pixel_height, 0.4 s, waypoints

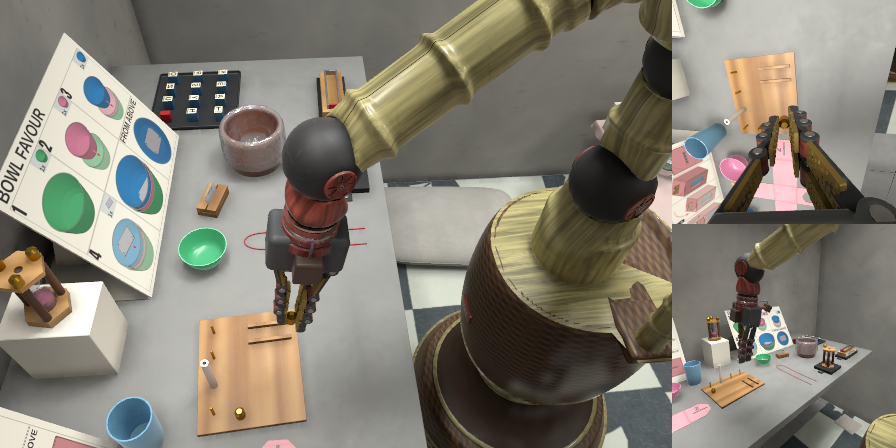R -63 643 376, -18 98 -5, 98 18 8, 12. Camera 801, 0 77 64, 100 0 0

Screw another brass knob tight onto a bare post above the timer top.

R319220159511461519488
